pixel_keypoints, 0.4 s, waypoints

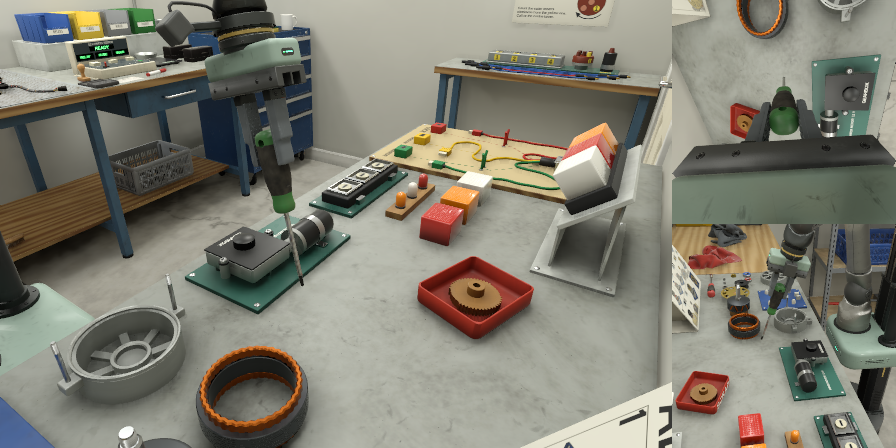R -77 -83 534, 17 94 28, -79 -4 61, 31. Base. Camera 415, 0 -88 -48

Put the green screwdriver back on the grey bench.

R432270531481411527444427465 B500500500
